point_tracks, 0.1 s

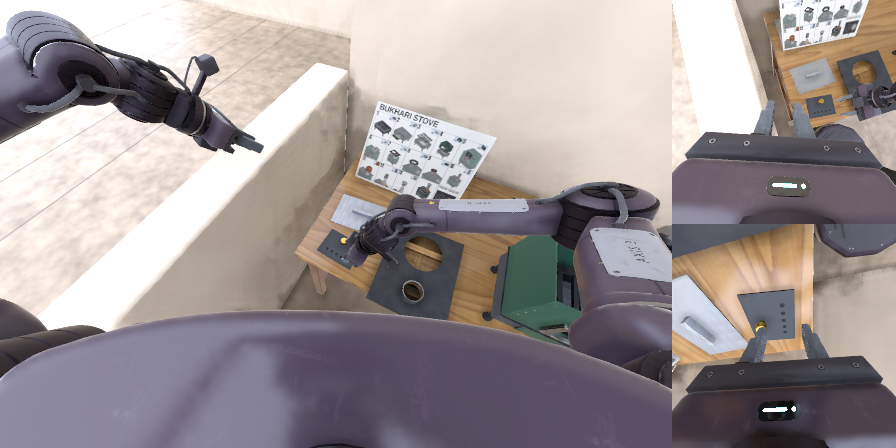R 46 90 711, -28 31 91, -55 73 -42, 50. L -191 -186 516, 46 4 89, 67 64 -37, 26. Base. Camera 755, 0 -50 -87
0: (364.8, 242.8, 0.602)
1: (355.0, 243.0, 0.726)
2: (343.6, 260.2, 0.696)
10: (200.6, 118.7, 0.409)
11: (257.5, 147.5, 0.507)
12: (246.8, 137.4, 0.525)
base: (0.000, 0.000, 0.000)

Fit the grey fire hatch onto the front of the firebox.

0: (364.3, 230.6, 0.630)
1: (354.6, 232.9, 0.753)
2: (343.8, 249.0, 0.723)
10: (200.5, 118.8, 0.409)
11: (257.5, 147.6, 0.508)
12: (246.8, 137.5, 0.525)
